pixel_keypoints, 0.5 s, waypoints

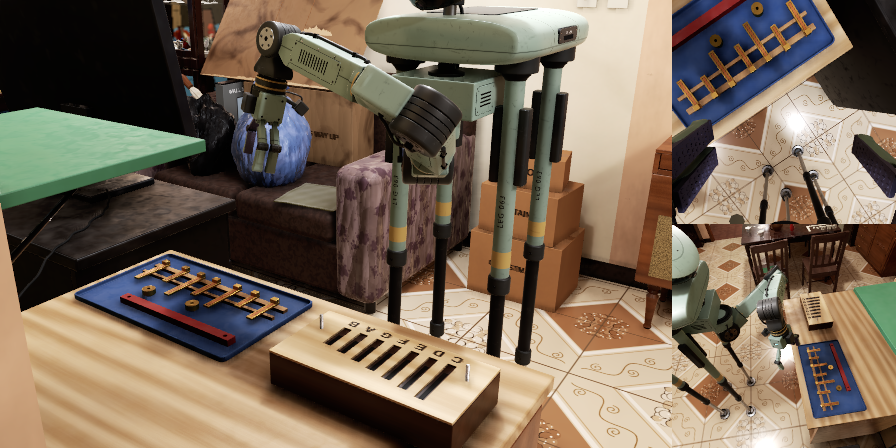R -165 -126 1387, -23 92 30, -34 -37 86, 120. Base. Camera 612, 0 -93 -35

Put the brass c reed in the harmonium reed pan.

R417327491434425490383408459 B500500500
